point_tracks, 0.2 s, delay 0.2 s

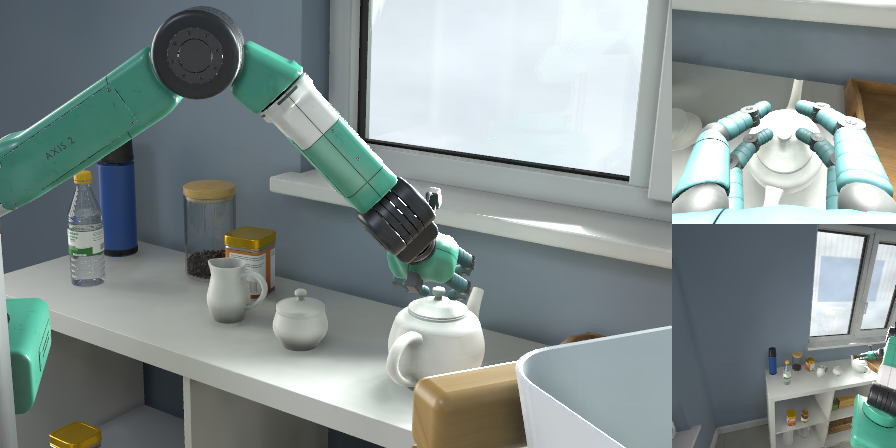R 151 81 1378, 31 36 88, 92 11 -37, 27, tips 19 -22 147, 18 21 147, -18 22 147, -18 -22 147. Camera 607, 2 -96 -27
0: (419.8, 251.1, 1.272)
1: (423.8, 276.9, 1.387)
2: (454.9, 281.1, 1.369)
3: (0.019, -0.022, 0.147)
4: (0.018, 0.021, 0.147)
5: (-0.018, 0.022, 0.147)
6: (-0.018, -0.022, 0.147)

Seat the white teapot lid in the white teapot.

0: (417.7, 245.1, 1.261)
1: (420.8, 271.5, 1.375)
2: (454.3, 276.0, 1.357)
3: (0.019, -0.023, 0.147)
4: (0.018, 0.022, 0.147)
5: (-0.018, 0.023, 0.147)
6: (-0.018, -0.023, 0.147)
